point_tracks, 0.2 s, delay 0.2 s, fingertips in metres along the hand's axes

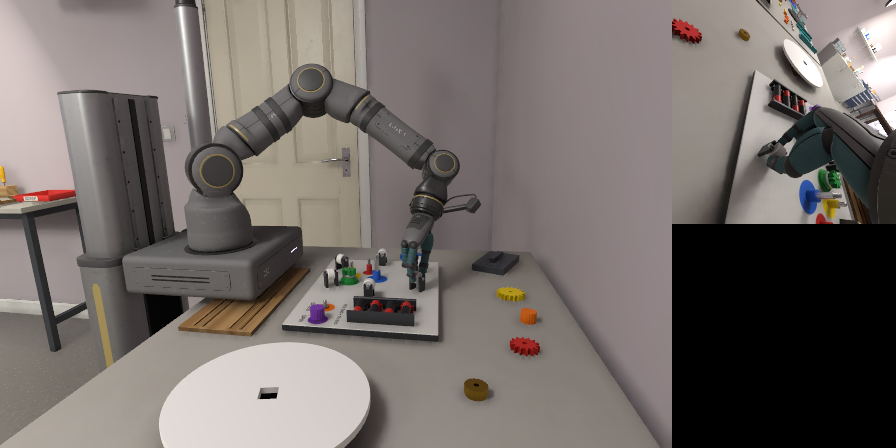R 154 96 788, 5 97 22, -69 19 -70, 9, tips 13 24 104, 13 53 105, 5 38 53. Base. Camera 319, -5 -97 -22
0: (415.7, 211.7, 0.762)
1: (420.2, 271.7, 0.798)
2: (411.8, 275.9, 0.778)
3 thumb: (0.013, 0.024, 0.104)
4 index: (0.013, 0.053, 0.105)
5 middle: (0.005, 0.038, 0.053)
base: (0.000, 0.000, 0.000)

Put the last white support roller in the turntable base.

0: (415.7, 211.4, 0.762)
1: (420.4, 271.3, 0.799)
2: (411.5, 275.7, 0.777)
3 thumb: (0.013, 0.022, 0.104)
4 index: (0.013, 0.054, 0.105)
5 middle: (0.005, 0.037, 0.054)
